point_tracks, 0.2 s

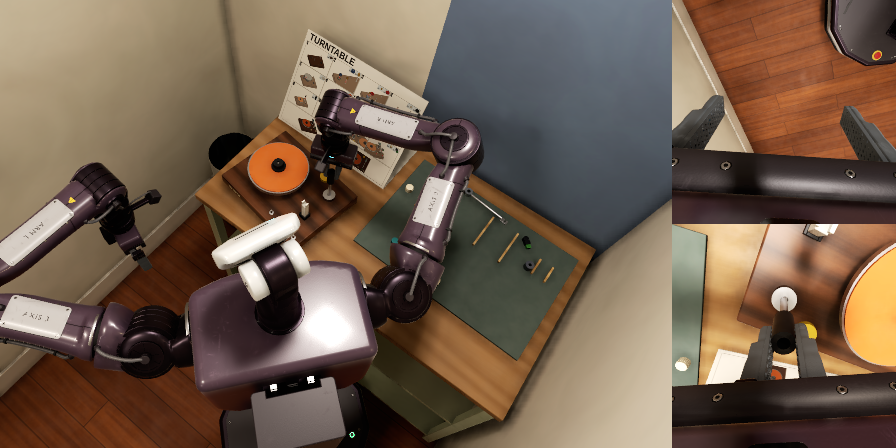R -11 -137 1352, -6 47 88, -95 -30 9, 19. L -474 52 1193, -6 47 88, 54 76 -37, 110. Base. Camera 1293, 6 -47 -88
0: (333.5, 145.2, 1.246)
1: (337.8, 174.2, 1.350)
2: (323.9, 169.9, 1.353)
10: (119.2, 221.0, 1.087)
11: (146.4, 266.4, 1.170)
12: (124.9, 223.9, 1.217)
base: (0.000, 0.000, 0.000)

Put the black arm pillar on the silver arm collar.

0: (333.0, 150.2, 1.264)
1: (335.7, 177.9, 1.368)
2: (325.0, 174.7, 1.371)
10: (119.3, 221.0, 1.087)
11: (146.4, 266.4, 1.170)
12: (125.0, 223.9, 1.217)
